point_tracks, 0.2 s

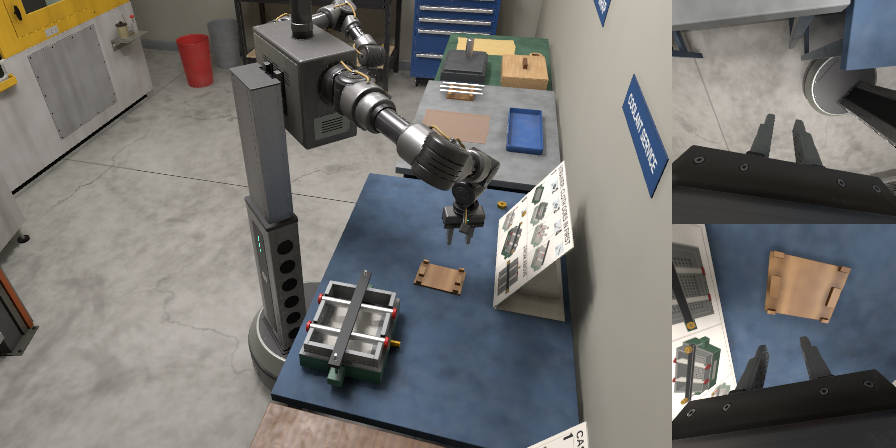R 363 47 1519, 3 70 72, -100 5 0, 44. L 124 -398 2072, 2 78 62, -57 52 -63, 26. Base. Camera 1954, -3 -79 -62
0: (463.6, 209.7, 1.433)
1: (468.2, 238.2, 1.519)
2: (446.6, 239.2, 1.519)
10: (365.9, 97.1, 1.997)
11: (362.4, 127.1, 2.057)
12: (368.6, 122.5, 2.087)
base: (0.000, 0.000, 0.000)

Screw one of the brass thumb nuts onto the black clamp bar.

0: (472.3, 200.9, 1.480)
1: (476.2, 229.4, 1.565)
2: (455.4, 230.7, 1.563)
10: (366.1, 97.1, 1.998)
11: (362.6, 127.1, 2.058)
12: (368.7, 122.6, 2.087)
